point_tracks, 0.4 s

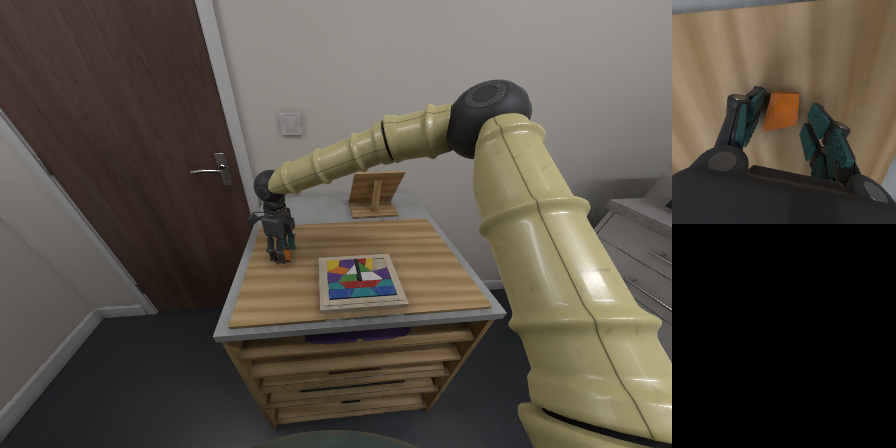R -174 87 733, 0 81 58, 28 -56 78, 58. Base. Camera 531, 0 -82 -58
0: (276.3, 219.5, 0.663)
1: (276.2, 257.8, 0.703)
2: (287.3, 242.1, 0.764)
base: (0.000, 0.000, 0.000)

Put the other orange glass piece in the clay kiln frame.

0: (276.0, 219.6, 0.664)
1: (276.3, 257.4, 0.704)
2: (286.8, 242.6, 0.762)
